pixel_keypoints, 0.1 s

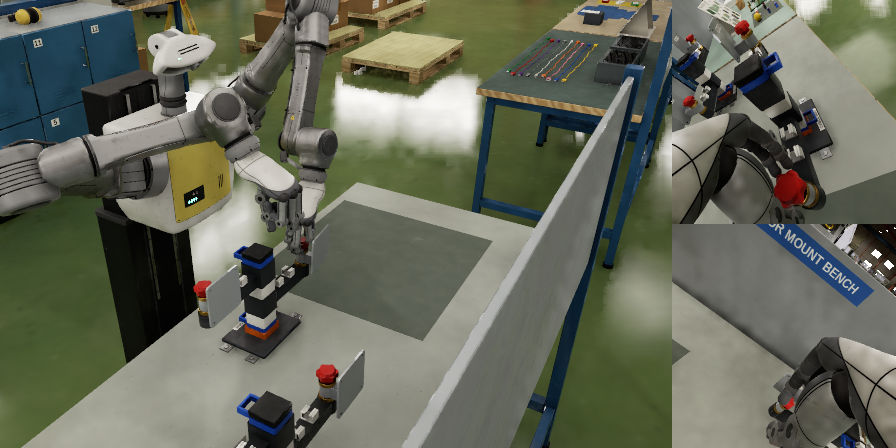R -103 6 1162, -2 87 50, 86 26 -43, 11, tips 15 32 134, 17 70 135, 7 47 80, -11 44 71. L -83 39 1503, 5 77 63, 31 -61 73, 45, tips 14 -20 134, 26 -81 135, 6 -82 136, -11 -44 72. Base. Camera 940, 1 -87 -50

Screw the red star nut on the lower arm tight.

R441415500438501499448506501t500500500i500499500m500499500r500500500 L459463500468510500459536500t500500500i500500500r500500499 B500500500
